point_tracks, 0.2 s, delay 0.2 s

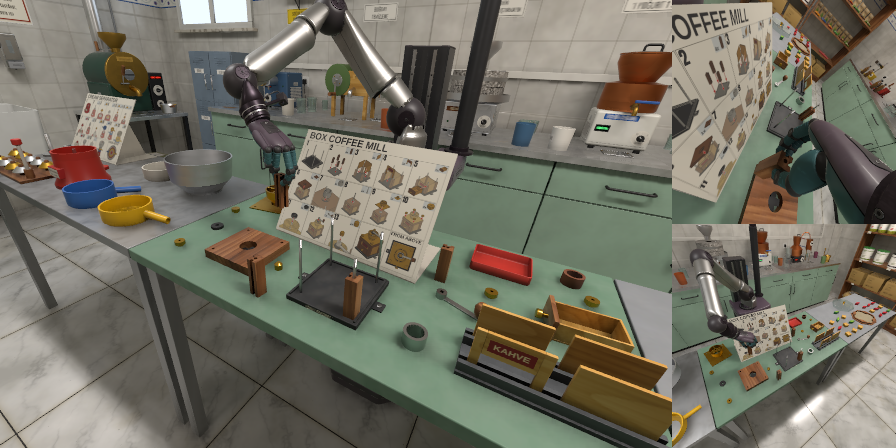R -134 -112 749, -4 89 45, 76 32 -57, 19, tips 15 30 124, 24 64 125, 7 64 125, -10 41 57, -22 41 51. Base. Camera 419, 4 -89 -45
0: (278.0, 126.1, 0.695)
1: (274.8, 175.2, 0.760)
2: (285.3, 179.0, 0.738)
3: (0.015, 0.030, 0.124)
4: (0.024, 0.064, 0.125)
5: (0.007, 0.064, 0.125)
6: (-0.010, 0.041, 0.057)
7: (-0.022, 0.041, 0.051)
base: (0.000, 0.000, 0.000)

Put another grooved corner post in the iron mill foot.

0: (314.5, 112.8, 0.608)
1: (309.5, 170.5, 0.667)
2: (318.3, 172.8, 0.656)
3: (0.016, 0.046, 0.120)
4: (0.023, 0.058, 0.123)
5: (0.006, 0.056, 0.123)
6: (-0.011, 0.043, 0.056)
7: (-0.021, 0.041, 0.051)
